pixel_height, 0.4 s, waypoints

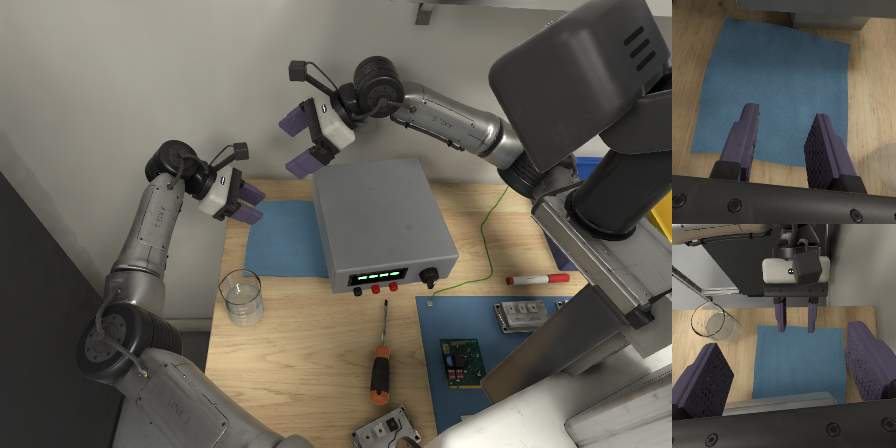R -37 508 546, -75 64 -14, -19 0 98, 94. L -117 670 540, 79 61 0, 1 0 -100, 40. Base. Camera 771, 6 80 60, 100 -7 0

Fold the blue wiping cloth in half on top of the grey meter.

R293146263 L265225039500501500500 B500500500
